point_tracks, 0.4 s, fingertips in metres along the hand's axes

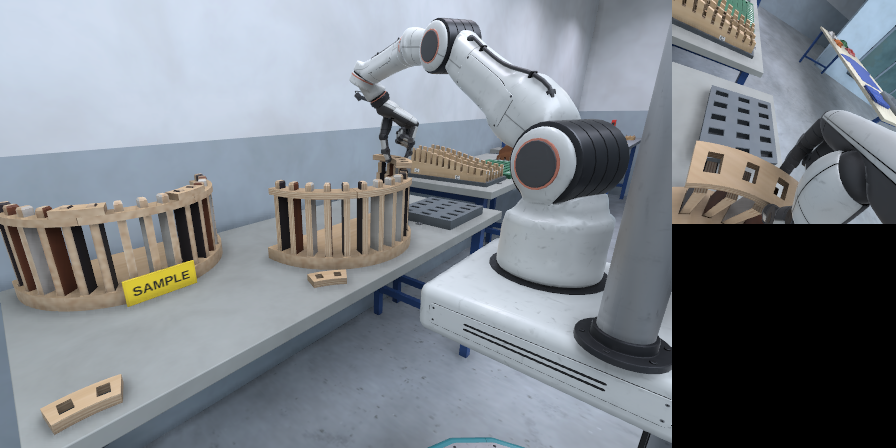R 217 -237 1224, 0 95 30, 97 -8 24, 27, tips 22 34 176, 21 99 178, 9 64 89, -14 60 80, -31 59 73. Base. Camera 402, -2 -95 -31
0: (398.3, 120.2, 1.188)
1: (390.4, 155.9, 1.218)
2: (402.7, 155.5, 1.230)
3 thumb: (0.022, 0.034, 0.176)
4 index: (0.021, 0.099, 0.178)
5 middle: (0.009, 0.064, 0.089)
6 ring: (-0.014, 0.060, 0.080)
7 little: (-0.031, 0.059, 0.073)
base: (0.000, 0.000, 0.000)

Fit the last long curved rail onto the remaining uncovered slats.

0: (398.5, 123.3, 1.191)
1: (392.6, 158.8, 1.223)
2: (400.9, 158.5, 1.231)
3 thumb: (0.022, 0.046, 0.174)
4 index: (0.023, 0.086, 0.175)
6 ring: (-0.015, 0.061, 0.080)
7 little: (-0.030, 0.059, 0.073)
